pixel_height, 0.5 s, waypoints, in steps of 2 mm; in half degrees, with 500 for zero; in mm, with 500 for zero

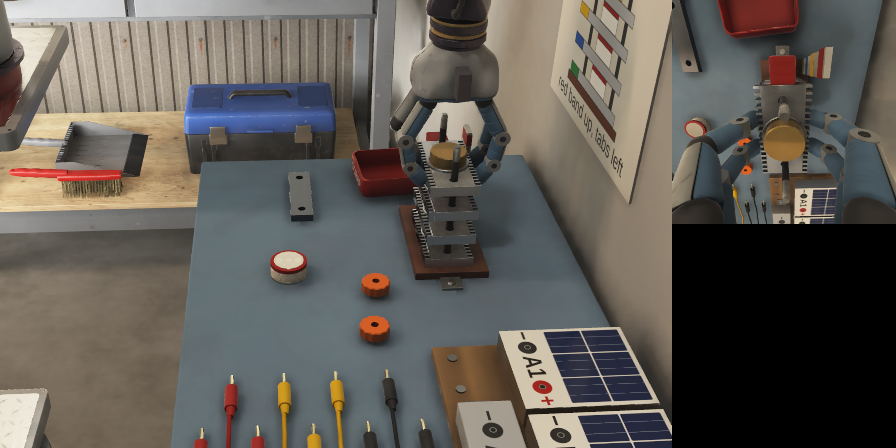R 134 500 904, 1 100 0, 100 -1 8, 49, tips 19 -32 146, 18 33 146, -18 33 146, -18 -33 146. Camera 1455, 1 54 84, 100 -1 0

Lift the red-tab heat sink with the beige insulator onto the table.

R450123504500499500485t500528490i500460484m500460484r500540484
